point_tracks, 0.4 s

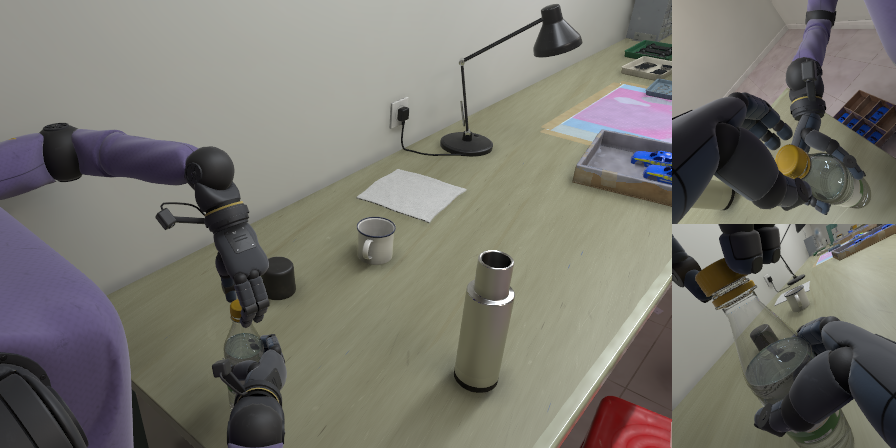R -150 211 929, -65 -1 76, 71 -36 60, 47, tips 17 6 106, 26 69 107, 7 69 107. L -140 120 865, -1 86 51, -60 -41 69, 47, tips 17 -9 106, 26 -71 107, 7 -71 107. Camera 766, 0 -86 -51
0: (284.9, 371.7, 0.837)
1: (222.9, 366.8, 0.908)
2: (257.5, 345.8, 0.949)
3: (0.017, 0.006, 0.106)
4: (0.026, 0.069, 0.107)
5: (0.007, 0.069, 0.107)
10: (233.5, 234.8, 0.805)
11: (229.4, 292.9, 0.888)
12: (251.2, 315.7, 0.843)
13: (0.017, -0.009, 0.106)
14: (0.026, -0.071, 0.107)
15: (0.007, -0.071, 0.107)

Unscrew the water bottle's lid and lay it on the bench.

0: (285.1, 372.1, 0.838)
1: (226.9, 364.9, 0.913)
2: (253.7, 348.8, 0.945)
3: (0.017, 0.037, 0.102)
4: (0.026, 0.040, 0.097)
5: (0.007, 0.053, 0.103)
10: (233.2, 234.9, 0.804)
11: (231.8, 292.2, 0.890)
12: (249.3, 316.7, 0.841)
13: (0.017, -0.008, 0.106)
14: (0.026, -0.072, 0.107)
15: (0.007, -0.072, 0.107)
